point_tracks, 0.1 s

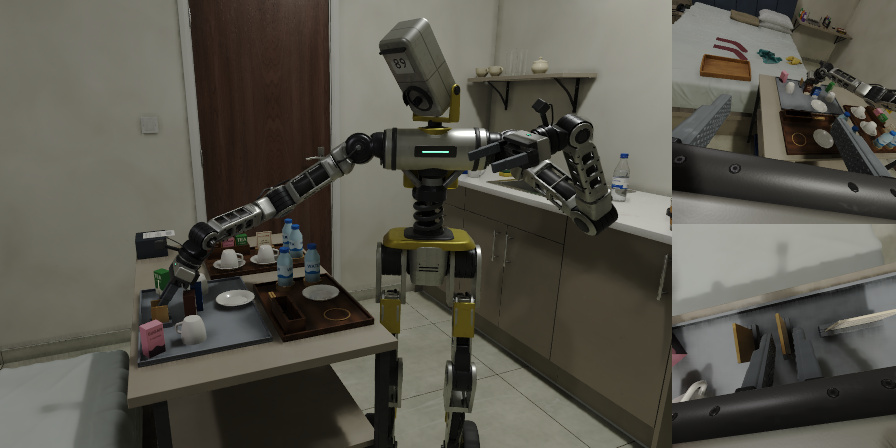R -465 209 1259, -53 85 2, -36 -24 90, 21. L 327 -139 1028, -95 32 -3, -14 -33 93, 110. Base. Camera 587, -1 -96 -26
0: (185.4, 263.0, 1.258)
1: (162.3, 303.8, 1.241)
2: (161.8, 297.8, 1.278)
10: (535.2, 142.5, 1.032)
11: (471.8, 154.1, 1.089)
12: (497.9, 166.3, 0.968)
base: (0.000, 0.000, 0.000)

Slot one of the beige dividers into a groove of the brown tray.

0: (185.8, 262.9, 1.258)
1: (162.5, 302.2, 1.251)
2: (162.3, 299.3, 1.269)
10: (535.1, 142.5, 1.032)
11: (471.7, 154.0, 1.089)
12: (497.9, 166.2, 0.968)
